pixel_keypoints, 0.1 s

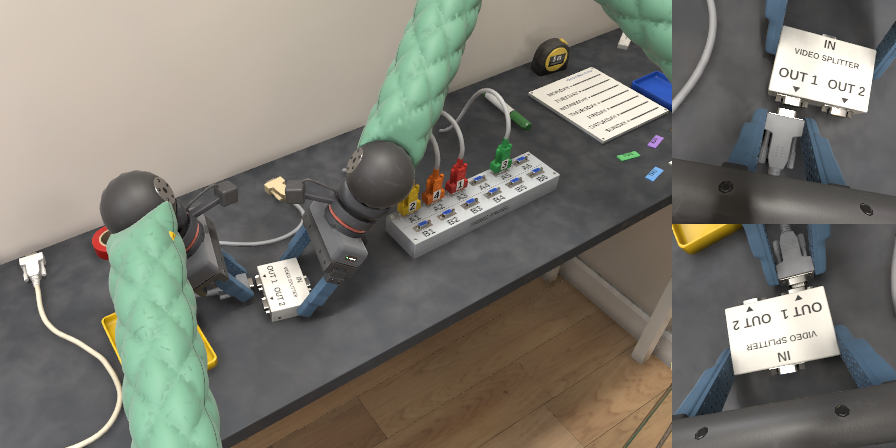R -55 84 942, -54 71 44, -30 -66 69, 89. L -138 84 941, 49 51 71, 31 66 -68, 33. Camera 734, -1 -72 -69

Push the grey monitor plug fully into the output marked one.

R506497501470624504453551497 L351526497408604501402571494
